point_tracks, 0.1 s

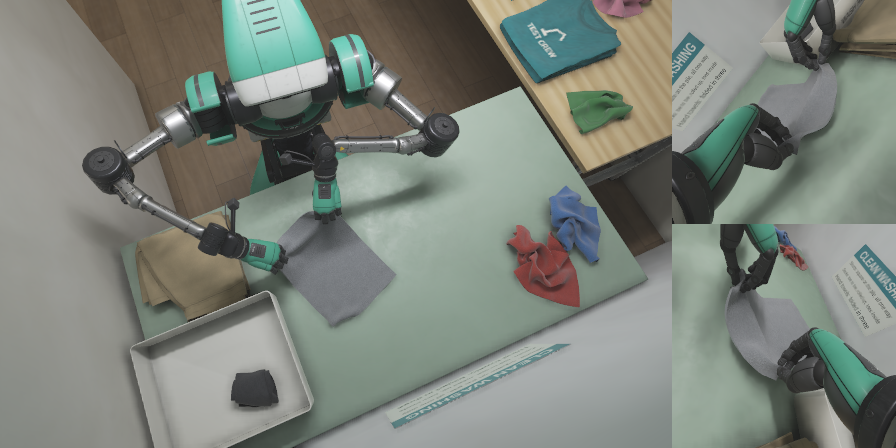R -176 90 1135, 7 28 96, 99 13 -11, 0, tips 14 45 121, 18 61 125, 3 58 125, -12 53 122, -28 55 109. L -41 -34 1167, 1 33 94, -2 -94 33, 0, tips 17 -42 123, 22 -57 126, 4 -58 126, -13 -52 122, -28 -52 109. Base. Camera 1206, -2 -29 -96
0: (263.0, 245.1, 1.020)
1: (269.8, 254.3, 1.136)
2: (276.6, 255.3, 1.134)
3: (0.014, 0.045, 0.121)
4: (0.018, 0.061, 0.125)
5: (0.003, 0.058, 0.125)
6: (-0.012, 0.053, 0.122)
7: (-0.028, 0.055, 0.109)
10: (318.8, 195.2, 1.054)
11: (320.8, 208.2, 1.170)
12: (320.8, 214.7, 1.164)
13: (0.017, -0.042, 0.123)
14: (0.022, -0.057, 0.126)
15: (0.004, -0.058, 0.126)
16: (-0.013, -0.052, 0.122)
17: (-0.028, -0.052, 0.109)
base: (0.000, 0.000, 0.000)

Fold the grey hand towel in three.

0: (263.7, 240.1, 0.995)
1: (270.2, 249.9, 1.111)
2: (277.1, 251.3, 1.108)
3: (0.019, 0.070, 0.108)
4: (0.020, 0.041, 0.118)
5: (0.004, 0.049, 0.121)
6: (-0.013, 0.054, 0.122)
7: (-0.028, 0.056, 0.109)
10: (323.3, 192.5, 1.026)
11: (325.4, 205.8, 1.143)
12: (325.1, 212.4, 1.136)
13: (0.019, -0.071, 0.107)
14: (0.020, -0.038, 0.117)
15: (0.005, -0.047, 0.120)
16: (-0.013, -0.051, 0.122)
